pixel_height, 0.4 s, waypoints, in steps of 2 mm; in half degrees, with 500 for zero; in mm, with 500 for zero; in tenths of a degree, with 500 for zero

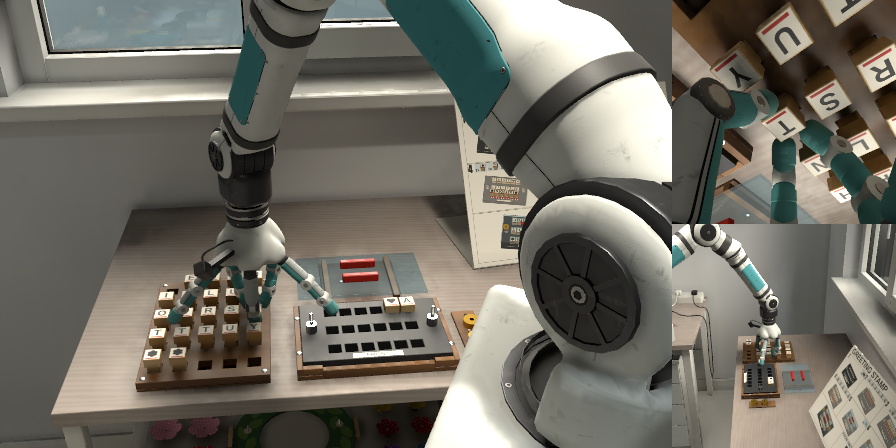R -124 572 789, 0 100 0, -9 0 100, 24, tips 0 -20 147, 113 -36 129, 11 16 147, -12 16 147, -113 -37 129. Base. Camera 1350, 0 48 88, 100 1 0

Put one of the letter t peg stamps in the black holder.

R254303391500500500496t500503500i496501504m499499500r501499499l504502504 B500500500
